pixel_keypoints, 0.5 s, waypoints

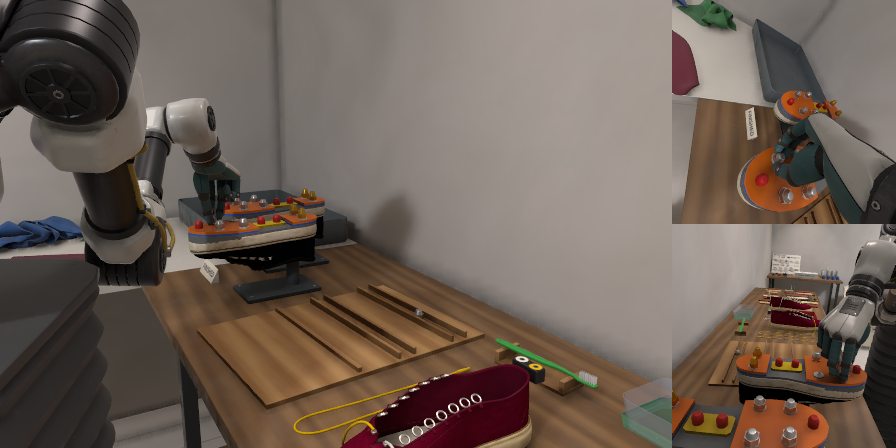R -248 -16 1121, 1 97 24, 15 -24 96, 10, tips 14 32 125, 24 58 126, 6 57 125, -10 40 65, -21 39 59. Base. Camera 418, -1 -97 -24

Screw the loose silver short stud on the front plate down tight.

R373399500372488506380486492t504520493i498490497m499492496r500500494l501501496 B500500500
